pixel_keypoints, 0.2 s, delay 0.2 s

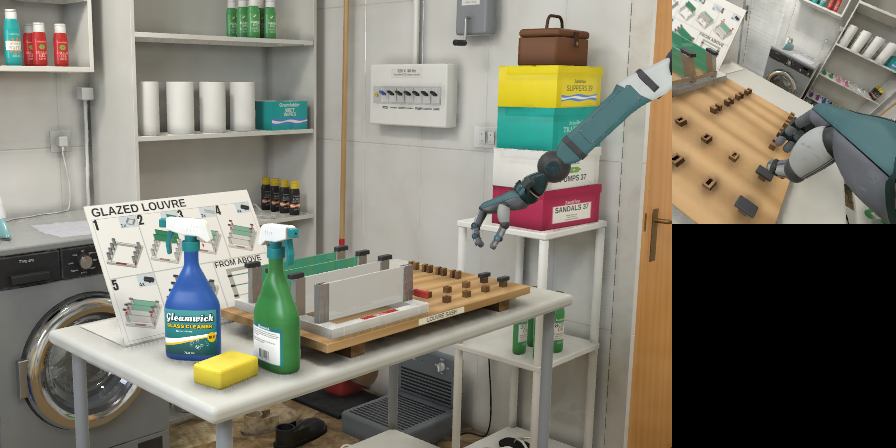R 359 43 1999, -27 96 -6, -74 -16 66, 24, tips 15 27 124, 22 66 125, 4 67 125. Base. Camera 520, 1 -99 -17

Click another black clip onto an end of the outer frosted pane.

R659490503653564504640559501t500500500i500500500 B500500500
